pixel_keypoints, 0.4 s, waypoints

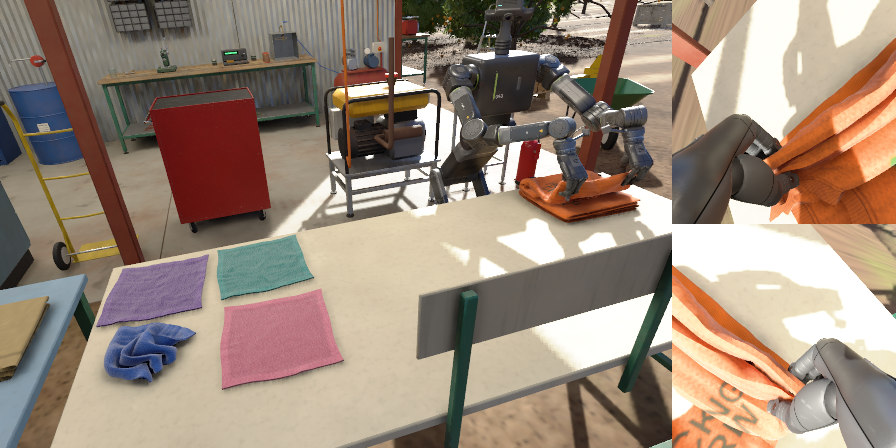R 797 -110 1397, -2 76 65, 37 61 -70, 2, tips 18 34 125, 21 52 126, 4 50 125, -11 46 120, -28 88 110. L 1030 -154 1448, 2 75 66, -17 -65 74, 1, tips 17 -37 125, 22 -55 127, 1 -51 126, -12 -45 120, -28 -49 109. Base. Camera 1516, -6 -87 -48

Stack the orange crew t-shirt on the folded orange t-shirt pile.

R751425482733464485736468490t503544475i497472485m501487493r499499499l501500500 L810408482790448485792450491t505456474i496529485m504513492r501503499l500500500 B500500500
